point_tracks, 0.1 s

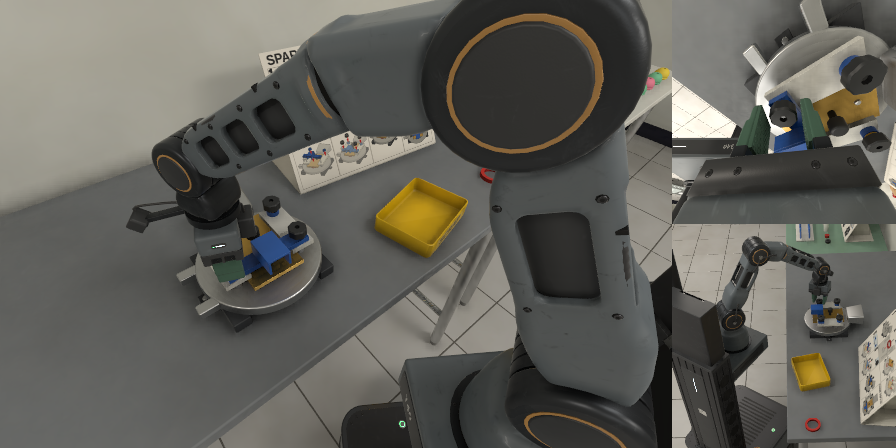R -163 56 536, -2 70 71, -27 -69 67, 40. Base. Camera 529, 2 -70 -71
0: (210.2, 200.8, 0.451)
1: (230.0, 274.6, 0.516)
2: (227.3, 245.0, 0.557)
base: (0.000, 0.000, 0.000)

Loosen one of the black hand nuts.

0: (212.0, 206.0, 0.458)
1: (231.2, 278.3, 0.523)
2: (228.4, 248.7, 0.563)
